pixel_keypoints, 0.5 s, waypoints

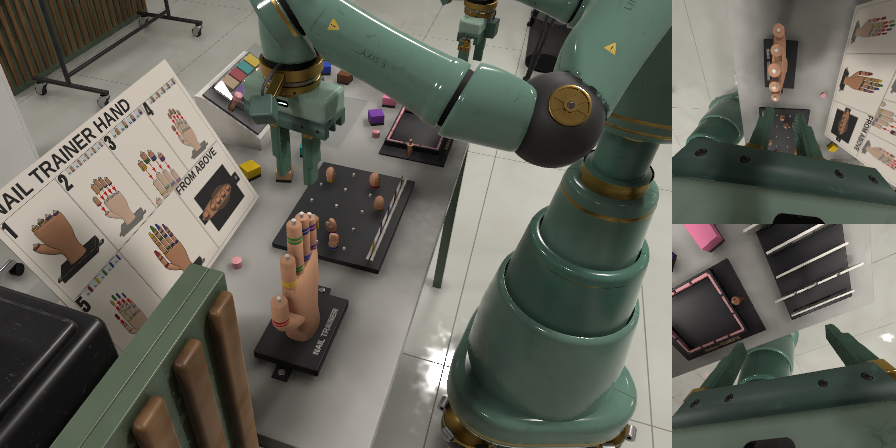R 307 -365 1293, -1 75 67, 49 -58 65, 110. L -49 -69 712, 0 75 67, -87 -33 37, 29. Base. Camera 693, 1 -75 -67

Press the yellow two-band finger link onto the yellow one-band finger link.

R641185500 L471346776466430753482453746 B500500500
